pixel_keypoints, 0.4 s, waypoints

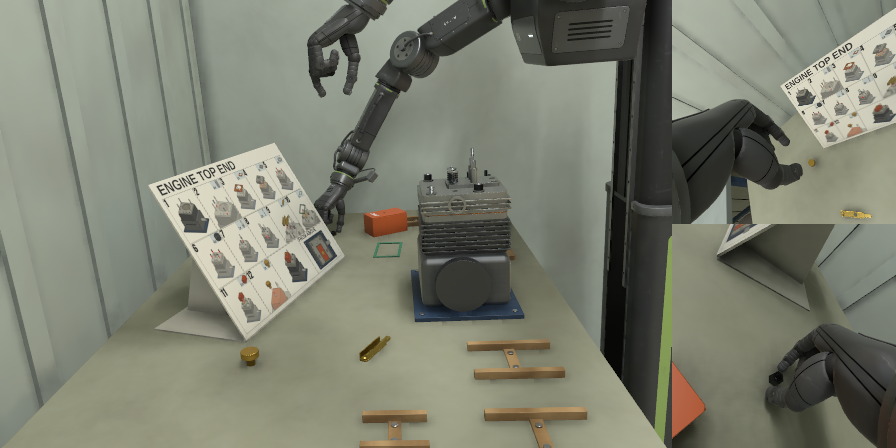R -7 16 1516, 9 96 27, -78 23 -58, 12, tips 12 22 104, 13 56 105, 5 37 63, -8 34 55, -18 33 50. L -2 -202 880, 8 96 27, 99 -5 -12, 14, tips 12 -21 104, 13 -59 106, 5 -37 62, -8 -33 55, -18 -33 50. Base. Camera 1184, -8 -96 -27

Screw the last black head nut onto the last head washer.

R492440500499507498493509502t500508500i500491500m500500499r500500500l500500499 L491169500510295500485298500t500500500i499500500m500500500r500500500l500500499 B500500500
